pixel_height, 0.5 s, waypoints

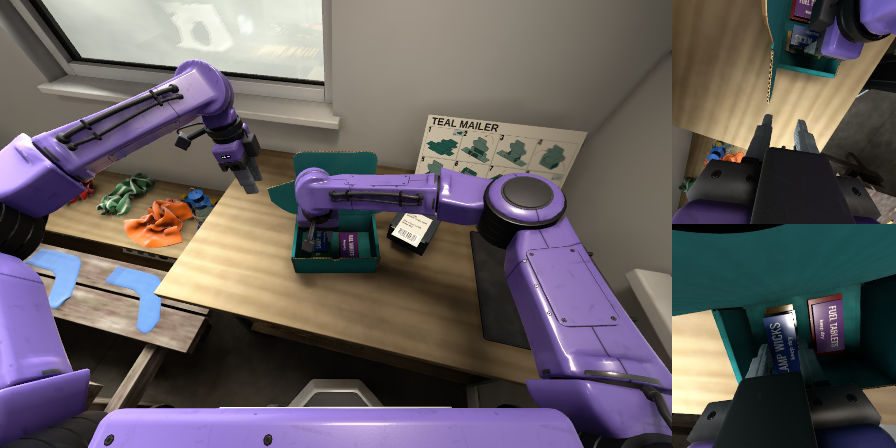R -42 551 390, 0 99 17, 100 0 0, 38. L -196 396 434, 13 99 -1, 0 -1 -100, 33. Base. Head 0 52. Camera 635, 0 79 62, 100 0 0

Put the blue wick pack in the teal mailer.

R320241044500500500494 L252181239 B500500500
